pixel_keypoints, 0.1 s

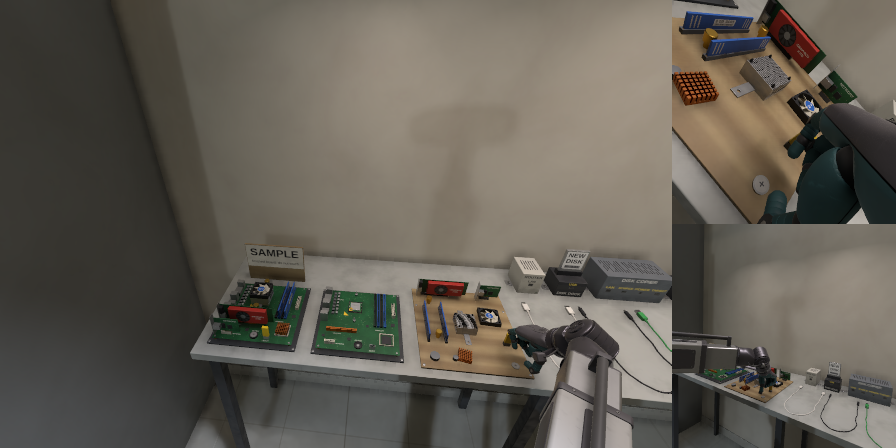R 488 354 859, 0 85 52, -15 -52 84, 18, tips 17 22 105, 17 74 105, 7 36 86, -9 31 78, -18 32 70. Base. Camera 782, 0 -85 -52

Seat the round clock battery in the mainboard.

R695651501685707501676688501t500500500i500500500m500500500r500500499l500500500 B500500500
